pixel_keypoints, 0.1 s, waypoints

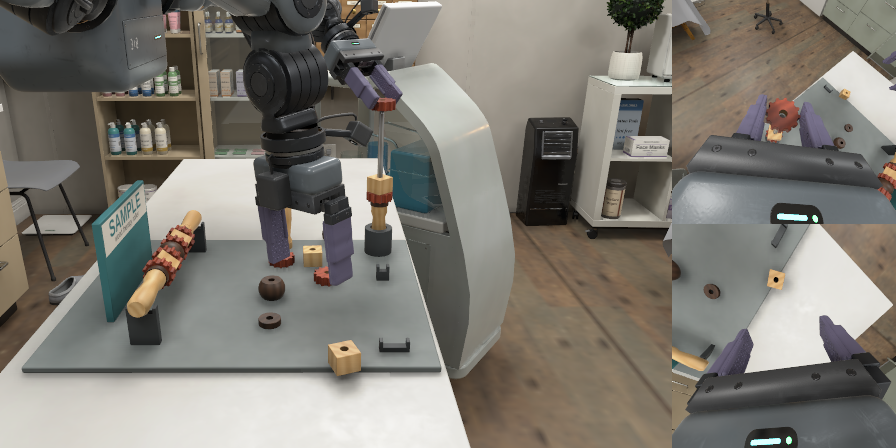R -32 42 697, 9 93 36, 72 19 -67, 94. L 81 -221 1047, 52 78 -34, -75 24 -61, 47. Camera 476, 0 -93 -36

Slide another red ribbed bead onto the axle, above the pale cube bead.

R459404500 L509289520532362524555355517
